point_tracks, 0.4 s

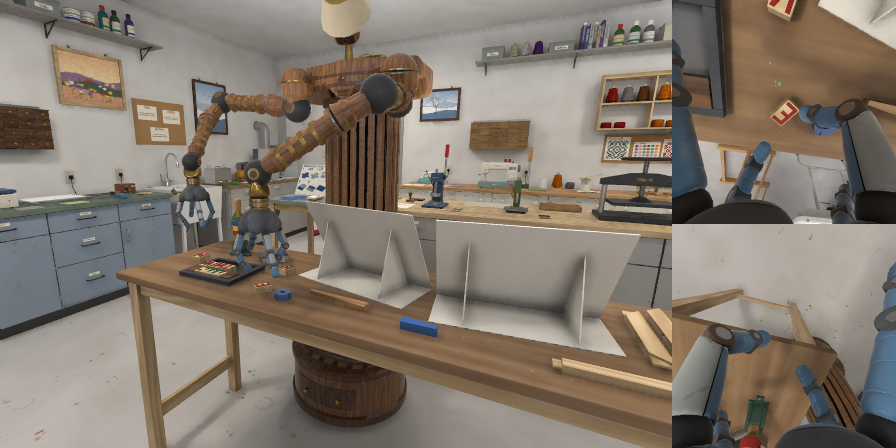R -649 -3 1624, 0 98 20, 86 -10 51, 58, tips 0 -39 179, 147 0 157, 0 39 179, -146 0 157. L -233 126 1092, 0 98 21, 89 -9 44, 63, tips 0 42 179, 146 0 157, 0 -41 179, -143 0 160. Base. Camera 1236, 0 -98 -20
0: (193.7, 196.7, 1.600)
1: (186.8, 223.2, 1.604)
2: (204.6, 221.5, 1.643)
3: (0.000, -0.039, 0.179)
4: (0.147, 0.000, 0.157)
5: (0.000, 0.039, 0.179)
6: (-0.146, 0.000, 0.157)
10: (259.2, 225.7, 1.067)
11: (273.6, 261.2, 1.111)
12: (247.5, 265.0, 1.074)
13: (0.000, 0.042, 0.179)
14: (0.146, 0.000, 0.157)
15: (0.000, -0.041, 0.179)
16: (-0.143, 0.000, 0.160)
base: (0.000, 0.000, 0.000)

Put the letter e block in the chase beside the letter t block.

0: (193.7, 196.7, 1.599)
1: (186.8, 223.2, 1.604)
2: (204.6, 221.5, 1.643)
6: (-0.147, 0.000, 0.157)
10: (260.2, 240.4, 1.077)
11: (274.2, 275.2, 1.119)
12: (248.9, 279.3, 1.083)
13: (0.000, 0.040, 0.179)
15: (0.000, -0.040, 0.179)
16: (-0.146, 0.000, 0.157)
